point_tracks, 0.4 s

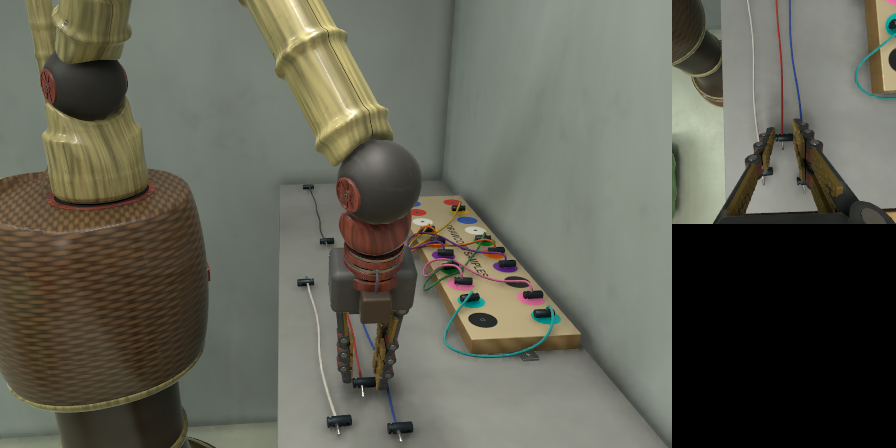R 35 180 726, -2 80 60, 100 -3 8, 28. Base. Camera 475, 0 -93 -37
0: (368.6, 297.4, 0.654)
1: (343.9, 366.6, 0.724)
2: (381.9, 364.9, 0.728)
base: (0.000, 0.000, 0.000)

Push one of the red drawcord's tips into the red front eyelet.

0: (369.5, 276.8, 0.642)
1: (344.7, 347.8, 0.714)
2: (382.0, 346.2, 0.718)
